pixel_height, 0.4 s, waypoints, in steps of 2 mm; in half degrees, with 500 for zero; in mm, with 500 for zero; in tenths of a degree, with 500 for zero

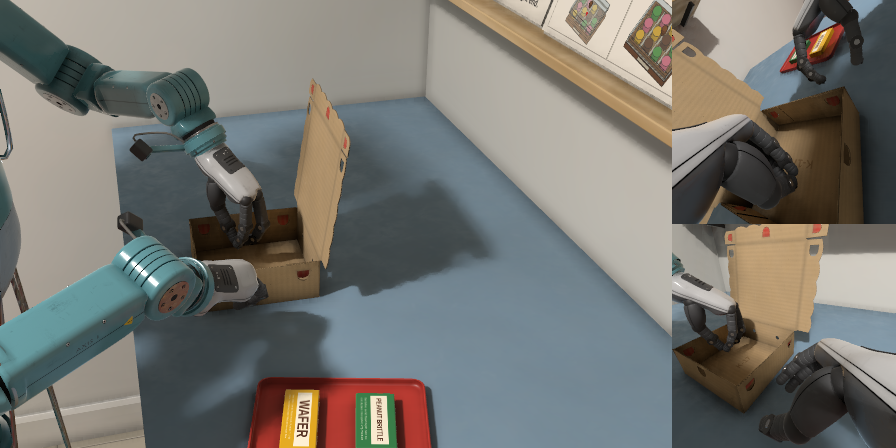R -158 620 918, -29 76 59, 91 3 41, 43, tips 15 18 125, 21 76 126, 4 76 125. L -147 628 1089, 0 100 0, -84 0 54, 0, tips 13 -40 122, 21 -50 124, 3 -55 124. Base. Camera 1475, 0 48 87, 100 0 0

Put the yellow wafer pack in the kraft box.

R243287440450524486513t500493500i500507500m500507500 L228173466500500500528t502514503i500483502m501487501 B500500500
